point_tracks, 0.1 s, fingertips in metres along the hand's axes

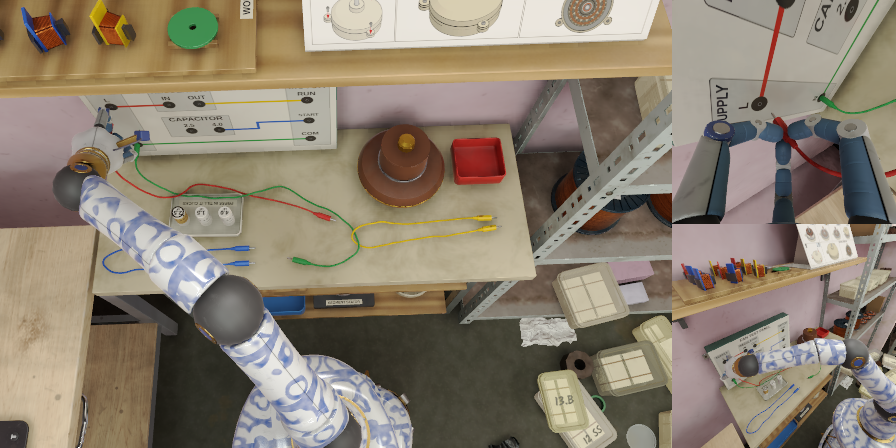R -446 -181 1070, -17 -49 85, -18 87 47, 9, tips 0 -10 131, 13 6 131, -12 6 131. Base. Camera 1129, -1 -36 -93
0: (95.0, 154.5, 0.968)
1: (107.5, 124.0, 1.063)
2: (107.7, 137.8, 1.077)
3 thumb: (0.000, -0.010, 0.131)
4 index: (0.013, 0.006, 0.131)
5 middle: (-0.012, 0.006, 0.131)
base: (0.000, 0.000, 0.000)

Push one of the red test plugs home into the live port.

0: (95.0, 149.7, 0.968)
1: (107.5, 121.8, 1.066)
2: (107.7, 131.5, 1.075)
4 index: (0.000, 0.004, 0.123)
5 middle: (0.001, 0.004, 0.122)
